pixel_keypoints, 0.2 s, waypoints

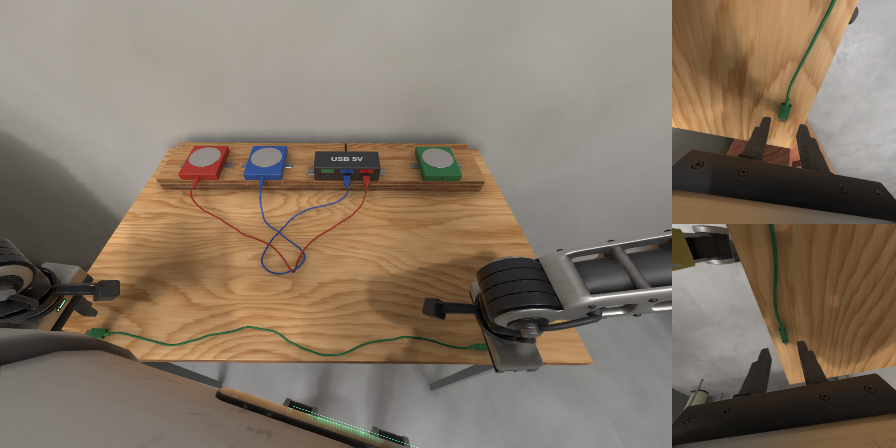R 259 192 424, 34 58 74, 0 -79 62, 37. L -438 173 439, -26 59 76, -2 79 -62, 37. Base. Head 15 52. Camera 508, 0 -62 -79

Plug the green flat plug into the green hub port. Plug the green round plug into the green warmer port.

R653646569651701561640653549 L218621563 B500500500
